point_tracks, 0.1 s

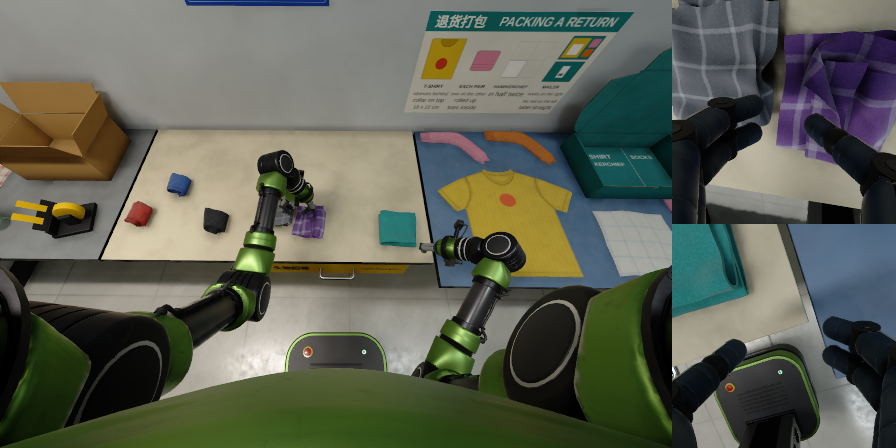R 311 91 827, 0 20 98, 96 26 -5, 55, tips 0 -36 145, 12 36 147, -12 36 147. L -136 -46 925, -19 44 88, 97 19 12, 29, tips 0 23 145, 12 -23 147, -12 -23 147. Base. Head 0 62. Camera 1665, 0 -47 -88
0: (451.9, 248.2, 0.709)
1: (423.4, 249.3, 0.829)
2: (447.3, 255.8, 0.825)
3: (0.000, -0.036, 0.145)
4: (0.012, 0.036, 0.147)
5: (-0.012, 0.036, 0.147)
10: (298.3, 191.0, 0.819)
11: (302.9, 211.2, 0.928)
12: (288.8, 208.4, 0.922)
13: (0.000, 0.023, 0.145)
14: (0.012, -0.023, 0.147)
15: (-0.012, -0.023, 0.147)
base: (0.000, 0.000, 0.000)
head: (0.000, 1.084)

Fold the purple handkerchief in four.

0: (452.0, 248.2, 0.709)
1: (423.5, 249.3, 0.829)
2: (447.3, 255.8, 0.825)
10: (301.1, 192.5, 0.821)
11: (305.2, 212.3, 0.929)
12: (292.7, 210.0, 0.925)
13: (0.000, 0.020, 0.145)
14: (0.012, -0.019, 0.146)
15: (-0.012, -0.019, 0.146)
head: (0.003, 1.083)
